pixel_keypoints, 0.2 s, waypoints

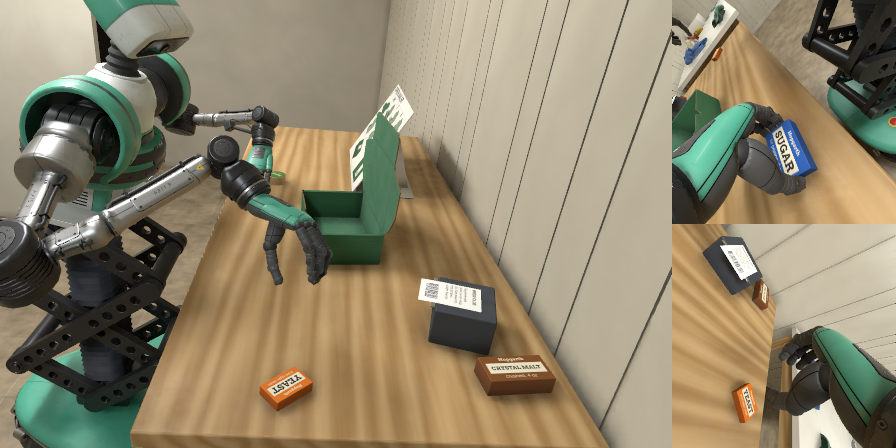R -62 82 796, 6 100 0, 99 -6 -16, 45, tips 15 17 124, 21 77 125, 4 77 125, -12 78 122, -28 79 110. L -233 -84 1414, -4 90 44, 9 -44 89, 75, tips 16 -3 125, 21 -93 125, 4 -93 125, -13 -93 122, -28 -103 103. Base. Camera 589, 9 -89 -44

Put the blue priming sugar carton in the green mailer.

R455464500442577500479574500t500500500i500500500m500500500r500500500l501500500 L417370485421425481414440490t500478499i500512501m500505500r500504500l500500500 B500500500
